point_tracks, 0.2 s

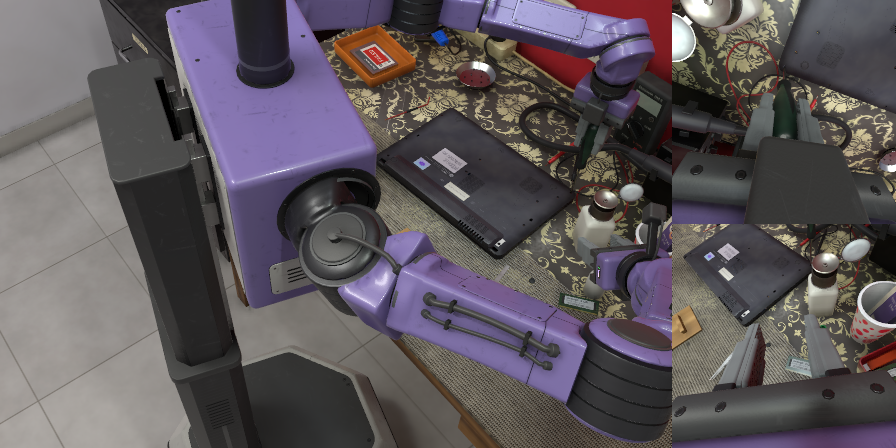R 410 35 1150, -8 -27 96, 99 -9 6, 42. L 453 -148 1322, 0 63 78, -78 -48 40, 23. Base. Camera 1096, -1 -63 -78
0: (635.5, 271.0, 1.035)
1: (579.7, 247.1, 1.148)
2: (618.3, 243.6, 1.152)
10: (607.6, 88.4, 1.229)
11: (577.7, 135.1, 1.331)
12: (599.8, 145.7, 1.314)
base: (0.000, 0.000, 0.000)

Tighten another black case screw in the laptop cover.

0: (635.9, 270.8, 1.035)
1: (580.1, 247.0, 1.148)
2: (618.7, 243.5, 1.152)
10: (607.1, 90.4, 1.232)
11: (586.3, 138.1, 1.332)
12: (590.4, 145.9, 1.319)
